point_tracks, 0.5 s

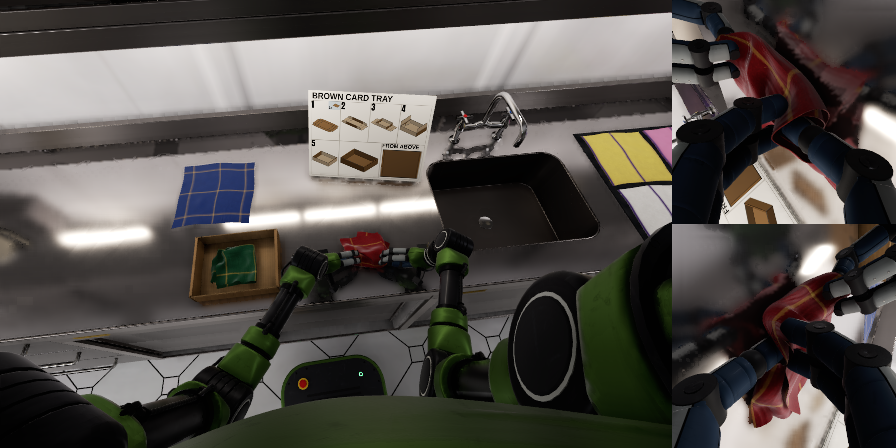R 154 115 957, -83 10 55, -52 -51 -69, 0, tips 0 -7 146, 12 6 149, -12 7 148. L 56 108 954, 74 -6 67, -62 32 72, 0, tips 0 6 147, 12 -6 149, -12 -7 147. Base. Camera 928, 0 -48 -88
0: (421.5, 257.8, 0.891)
1: (385.2, 260.7, 0.964)
2: (382.6, 258.0, 0.950)
3: (0.000, -0.007, 0.146)
4: (0.012, 0.006, 0.149)
5: (-0.012, 0.007, 0.148)
10: (323.5, 263.1, 0.874)
11: (350.8, 258.3, 0.961)
12: (355.0, 256.7, 0.947)
13: (0.000, 0.006, 0.147)
14: (0.012, -0.006, 0.149)
15: (-0.012, -0.007, 0.147)
base: (0.000, 0.000, 0.000)

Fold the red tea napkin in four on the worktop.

0: (421.5, 257.8, 0.891)
1: (385.2, 260.8, 0.964)
2: (382.6, 258.1, 0.950)
3: (0.000, 0.003, 0.142)
4: (0.012, -0.004, 0.144)
5: (-0.012, -0.002, 0.143)
10: (323.0, 259.5, 0.877)
11: (351.0, 256.8, 0.962)
12: (354.8, 254.0, 0.949)
13: (0.000, -0.006, 0.141)
14: (0.012, 0.005, 0.144)
15: (-0.012, 0.001, 0.144)
